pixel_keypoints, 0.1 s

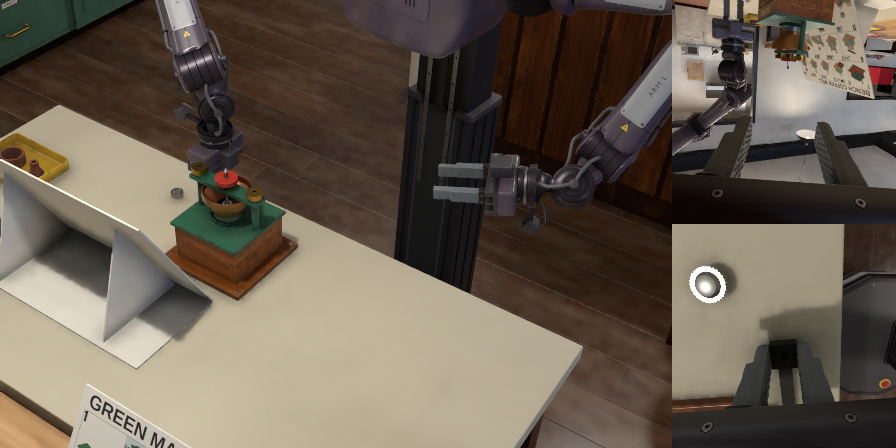R -233 -65 1941, -5 77 64, 56 -51 65, 22. L 177 -70 1628, -97 -6 22, -21 61 -76, 53. Base. Camera 1200, 3 -77 -63

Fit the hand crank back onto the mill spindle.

R378356487375439489386426487 L661434507 B500500500
